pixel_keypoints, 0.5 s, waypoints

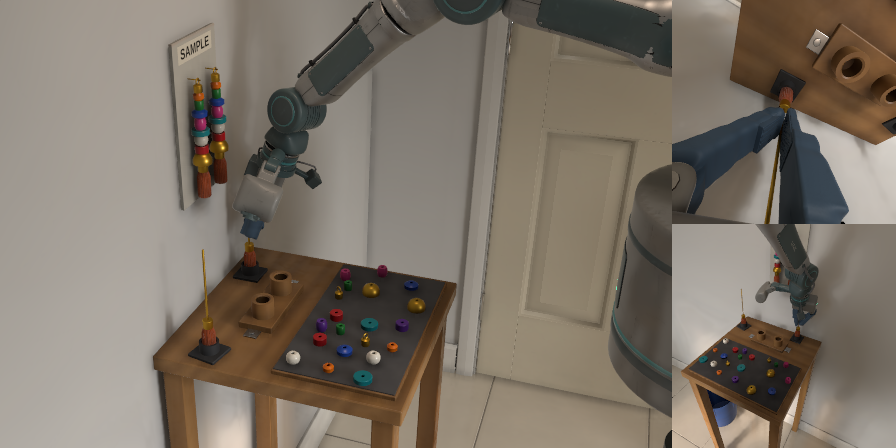R -152 9 1546, -35 81 48, -16 45 -88, 2. Base. Camera 1609, 1 -89 -45

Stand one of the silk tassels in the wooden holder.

R436390487417473486414478489 B500500500
